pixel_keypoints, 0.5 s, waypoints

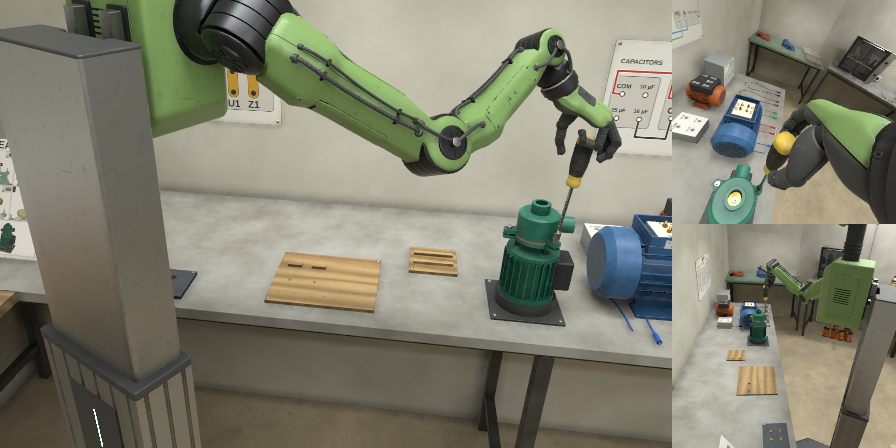R 472 -140 1132, 6 78 62, 93 18 -32, 56, tips 15 11 124, 23 82 125, 7 82 125, -10 40 66. Base. Camera 767, 2 -89 -46

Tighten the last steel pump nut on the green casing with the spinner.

R756305500727387497759393502t500509500i500491500m500490500r500500500 B500500500
